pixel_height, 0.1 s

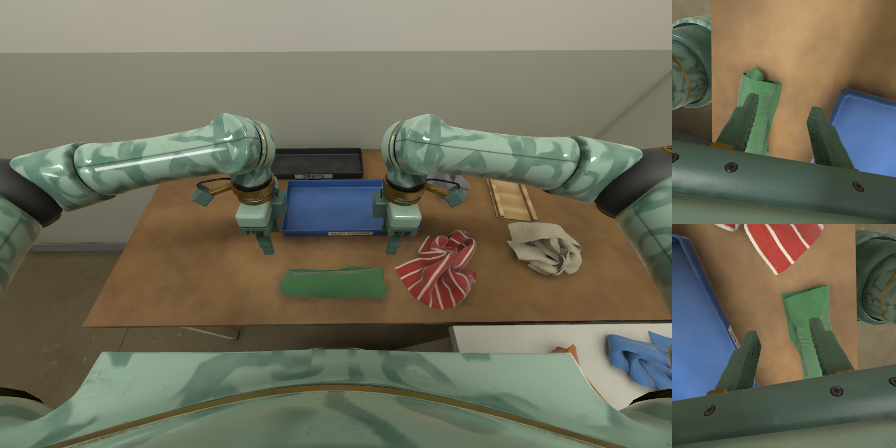R 113 419 227, 0 98 -18, -1 -18 -98, 50. L -137 418 227, -1 98 -19, 0 19 98, 50. Base. Head 0 58. Camera 546, 0 85 53, 100 0 0

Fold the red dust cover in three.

R390237127500498500500 L272237127501502500500 B500500500 E500500
